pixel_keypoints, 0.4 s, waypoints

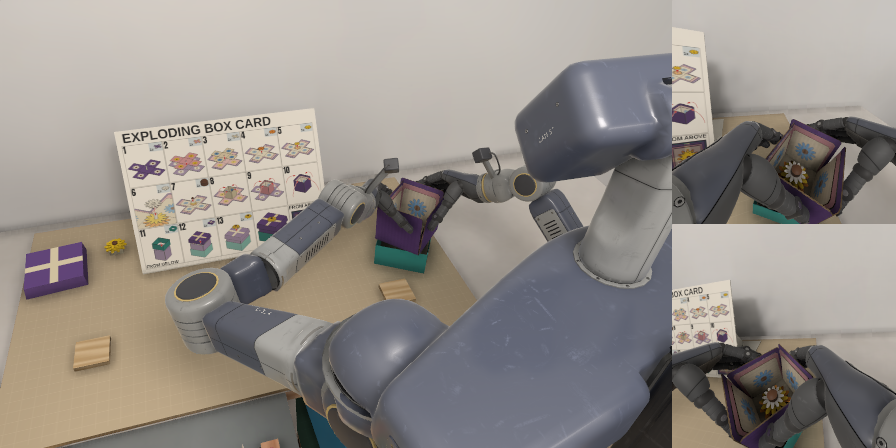R 185 -36 1112, -72 60 35, -16 -63 76, 96, tips 13 -15 122, 22 112 121, 4 110 124, -13 113 119, -29 109 99. L 131 -28 1102, 68 42 60, 26 62 -74, 96, tips 15 11 123, 21 -102 125, 4 -106 126, -12 -107 122, -28 -104 102. Camera 816, 2 -77 -64

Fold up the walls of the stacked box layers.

R631420500592498503578452497t504506502i499488504m500496501r500494503l501495504 L524439500t500498500i500496499r500500500l500500500
